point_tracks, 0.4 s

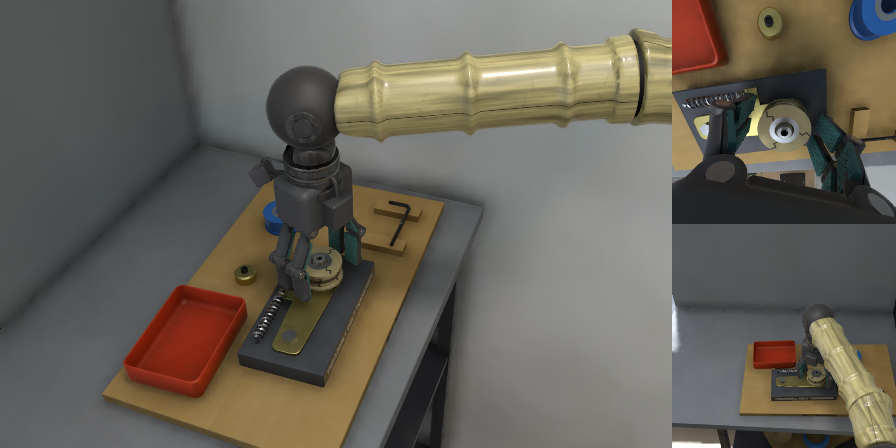R -20 53 862, 4 77 64, 70 -48 52, 78. Camera 660, -5 -77 -64
0: (313.0, 190.0, 0.785)
1: (290.8, 285.0, 0.836)
2: (345.7, 245.6, 0.888)

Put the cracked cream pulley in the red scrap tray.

0: (313.3, 190.0, 0.785)
1: (298.9, 279.5, 0.843)
2: (339.3, 250.6, 0.881)
